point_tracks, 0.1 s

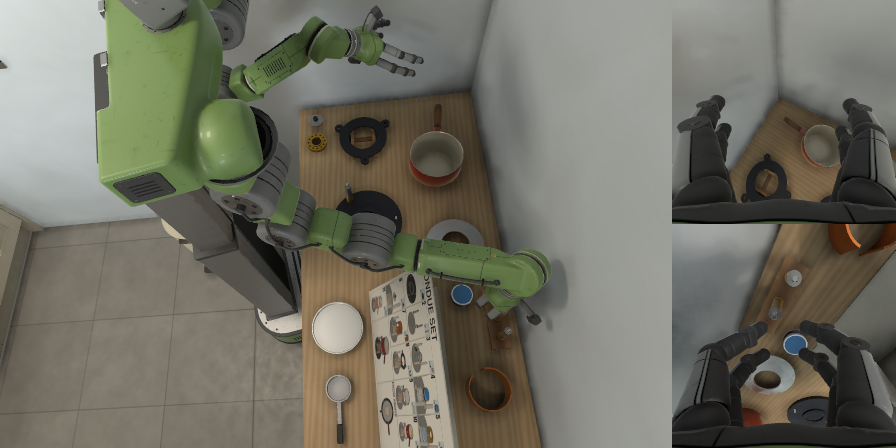R 395 191 1108, 12 39 91, -83 55 -13, 35, tips 18 -25 147, 18 25 146, -18 26 146, -18 -26 147. L 154 -439 1127, 78 -18 61, 48 78 -39, 126, tips 18 74 147, 18 -74 147, -18 -74 147, -18 74 147. Base. Camera 2040, -11 -39 -91
0: (508.0, 288.5, 0.998)
1: (505.3, 294.7, 1.111)
2: (487.9, 307.3, 1.104)
3: (0.018, -0.025, 0.147)
4: (0.018, 0.025, 0.146)
5: (-0.018, 0.026, 0.146)
6: (-0.018, -0.026, 0.147)
10: (361.2, 43.3, 1.054)
11: (413.2, 65.4, 1.098)
12: (381.5, 28.5, 1.156)
13: (0.018, 0.074, 0.147)
14: (0.018, -0.074, 0.147)
15: (-0.018, -0.074, 0.147)
16: (-0.018, 0.074, 0.147)
base: (0.000, 0.000, 0.000)

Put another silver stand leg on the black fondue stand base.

0: (509.5, 289.0, 1.005)
1: (506.6, 295.1, 1.118)
2: (489.3, 307.6, 1.111)
10: (361.1, 43.3, 1.054)
11: (413.1, 65.3, 1.098)
12: (381.5, 28.5, 1.156)
